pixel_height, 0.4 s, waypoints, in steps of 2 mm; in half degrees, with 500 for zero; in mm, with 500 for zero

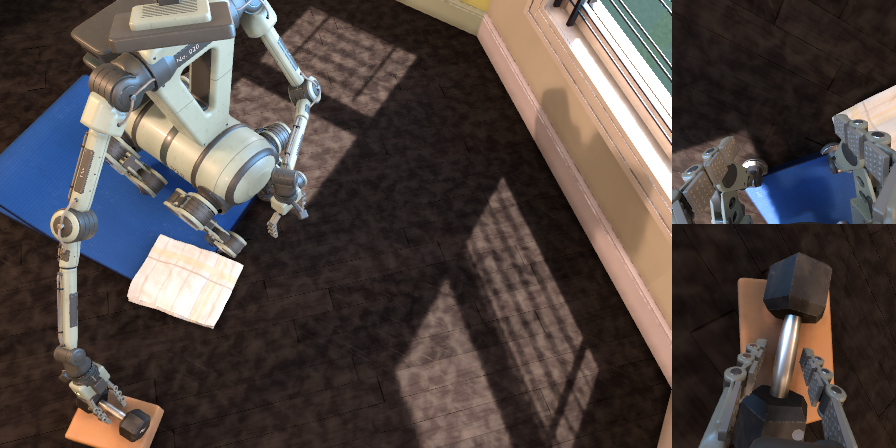R -564 1619 311, 24 90 -37, -48 -22 -85, 46. L -90 1487 862, 0 100 0, -61 0 -80, 116. Camera 1728, 4 87 50, 100 -4 0

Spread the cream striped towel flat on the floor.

R105397083500500500500 L287220121
